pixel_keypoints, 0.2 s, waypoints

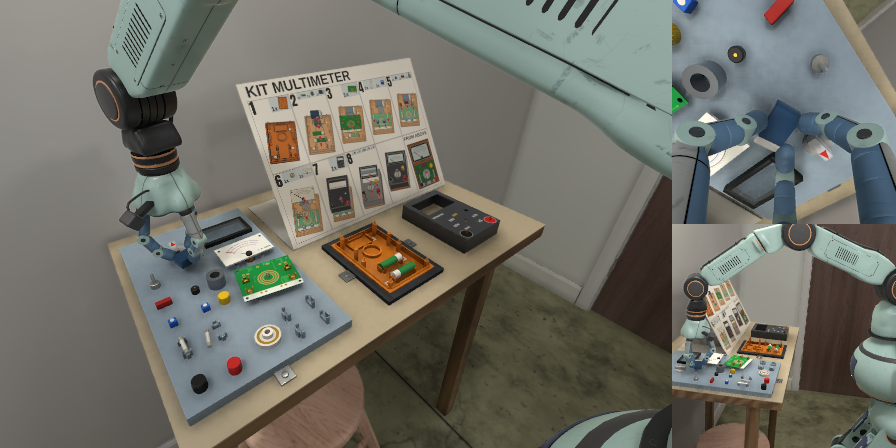R -256 43 600, 1 84 55, -82 -31 48, 28, tips 0 -24 146, 18 11 146, -17 11 145. Camera 399, -1 -83 -55

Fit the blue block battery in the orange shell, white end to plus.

R384421498402524500391513492t500512496i492490496m507491496
